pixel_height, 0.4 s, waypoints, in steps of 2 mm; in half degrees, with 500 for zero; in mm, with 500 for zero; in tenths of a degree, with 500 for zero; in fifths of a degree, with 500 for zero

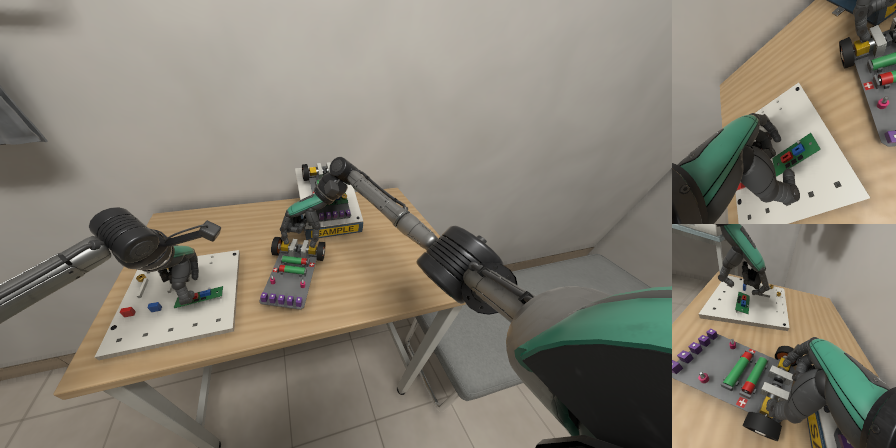R -83 445 472, -5 94 -33, -99 -1 12, 37, tips 16 11 124, 15 82 125, 6 43 75, -10 40 66, -21 39 59. L -291 444 312, 7 98 -20, 32 -21 -92, 29, tips 16 -17 107, 16 -77 107, 6 -43 74, -10 -40 66, -21 -39 60. Base. Head -24 34. Camera 1346, 2 63 78, 100 -4 0

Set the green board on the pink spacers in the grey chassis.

R299243445500500500498t495502500i500499500m500500500r500501500l500500500 L198296435502499501501t500500500i500500499m500499500r500500501l500500501 B500500500 E501500
